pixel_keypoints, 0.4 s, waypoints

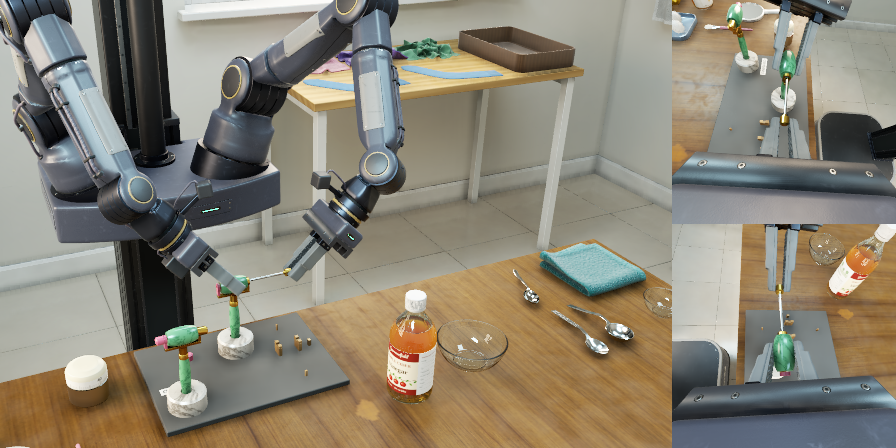R -168 98 1266, 65 61 44, 41 20 -89, 25. L -70 78 1307, -67 75 4, -42 -41 81, 11. Base. Camera 794, 2 -89 -45

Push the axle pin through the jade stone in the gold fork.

R342521500395585491399590509 L501489498451564495456572502 B500500500
